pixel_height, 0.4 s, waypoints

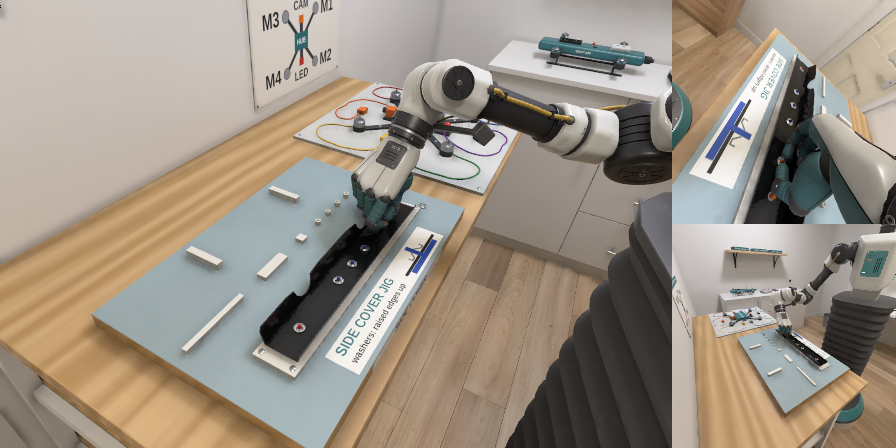R 89 422 554, -6 100 5, -60 0 -80, 2, tips 18 35 107, 19 58 108, 7 45 62, -10 43 56, -22 42 51. Base. Camera 459, 2 61 80, 100 -4 0

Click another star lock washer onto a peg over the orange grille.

R380221041508500510503t500498500i500502500m500499500r501500500l501499501 B500500500
